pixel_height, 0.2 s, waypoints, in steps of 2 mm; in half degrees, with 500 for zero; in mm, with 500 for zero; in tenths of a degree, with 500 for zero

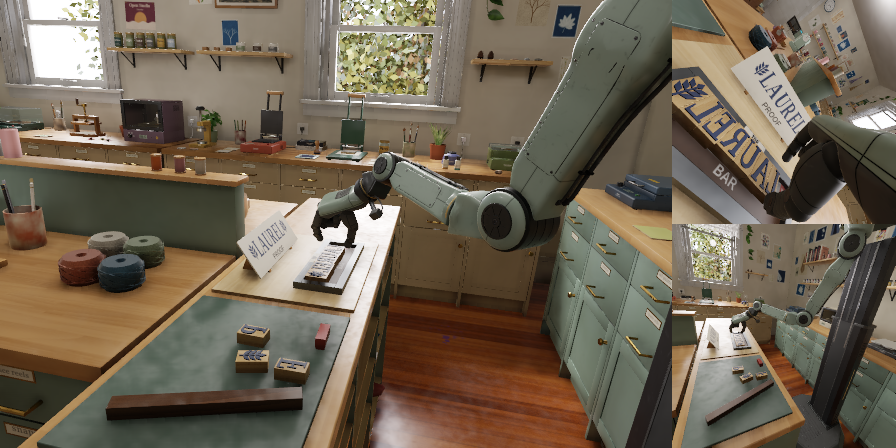R 10 383 1057, 0 92 38, -97 -10 23, 36, tips 21 18 149, 19 93 151, 8 54 77, -13 51 68. Base. Camera 1305, 1 31 95, 100 -4 0

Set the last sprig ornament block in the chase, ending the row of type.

R324242471491523520497t499501500i500500500m499498512r500497511 B500500501
